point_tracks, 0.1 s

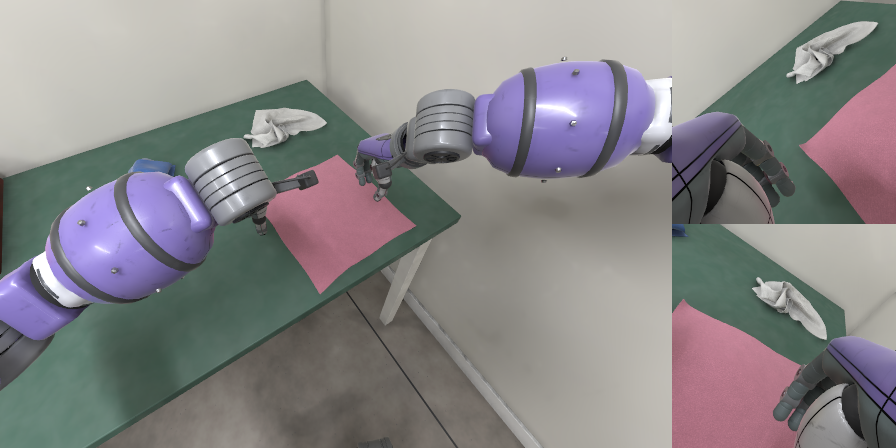R 67 -71 560, -1 58 81, -46 -72 52, 31, tips 15 24 124, 21 70 125, 4 70 125, -12 71 122. L -139 -9 516, 0 58 81, 46 72 -52, 32, tips 15 -23 124, 21 -70 125, 4 -70 125, -13 -71 122. Base. Head -12 54. Camera 549, 0 -59 -81
0: (377.9, 133.8, 0.463)
1: (377.2, 194.9, 0.547)
2: (363.4, 177.3, 0.574)
3: (0.015, 0.024, 0.124)
4: (0.021, 0.070, 0.125)
5: (0.004, 0.070, 0.125)
6: (-0.012, 0.071, 0.122)
10: (237.3, 167.6, 0.418)
11: (260.9, 228.7, 0.502)
12: (251.5, 207.7, 0.529)
13: (0.015, -0.023, 0.124)
14: (0.021, -0.070, 0.125)
15: (0.004, -0.070, 0.125)
16: (-0.013, -0.071, 0.122)
base: (0.000, 0.000, 0.000)
head: (-0.211, 0.944)

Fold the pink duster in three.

0: (379.3, 133.2, 0.481)
1: (378.7, 192.3, 0.566)
2: (364.7, 175.6, 0.592)
4: (0.021, 0.069, 0.125)
6: (-0.012, 0.070, 0.122)
10: (255.1, 170.3, 0.431)
11: (275.5, 229.3, 0.515)
12: (265.0, 209.1, 0.542)
